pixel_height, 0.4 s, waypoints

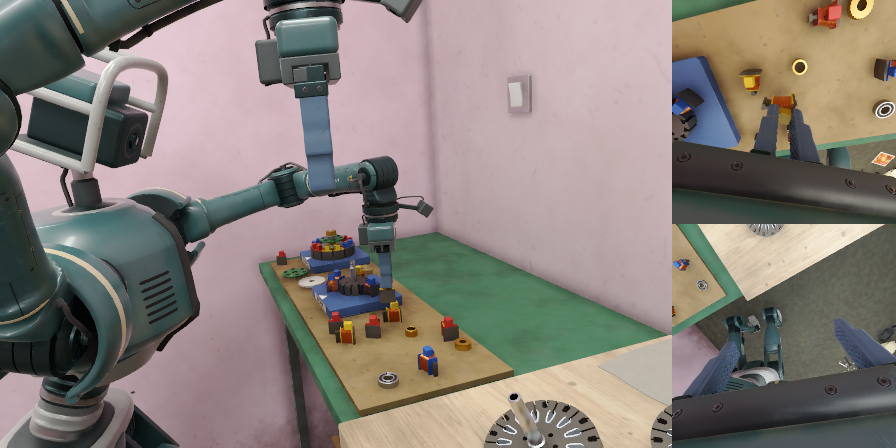R -19 55 469, 0 100 0, 3 0 -100, 110. L 66 343 945, 1 100 0, -14 0 -99, 14. Base. Camera 465, -2 23 97, 100 10 0

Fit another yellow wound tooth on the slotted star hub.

R320166410500500500500 L354266122501509501486 B500500500
